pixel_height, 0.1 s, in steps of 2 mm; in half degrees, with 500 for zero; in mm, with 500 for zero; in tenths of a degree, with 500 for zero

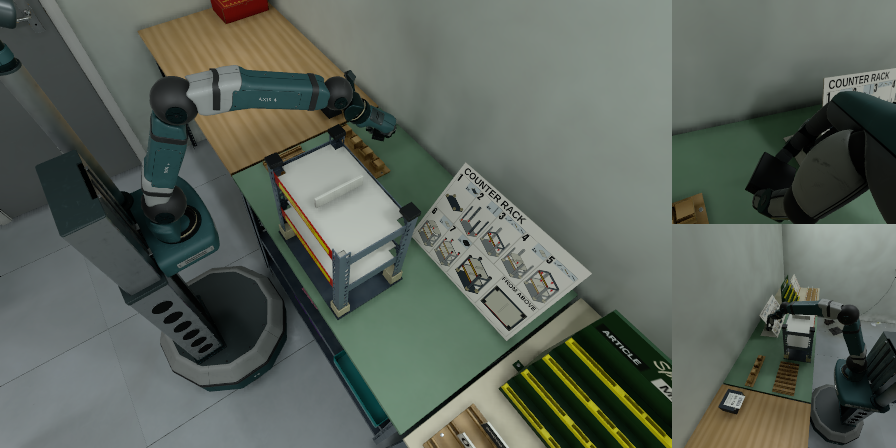R 126 781 817, 5 91 41, 96 6 -26, 19, tips 15 22 124, 15 67 125, 7 45 63. Base. Camera 1908, 0 84 54, 100 0 0

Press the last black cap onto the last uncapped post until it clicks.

R378139580501513501485t501518496i503482495m500499500 B500500500
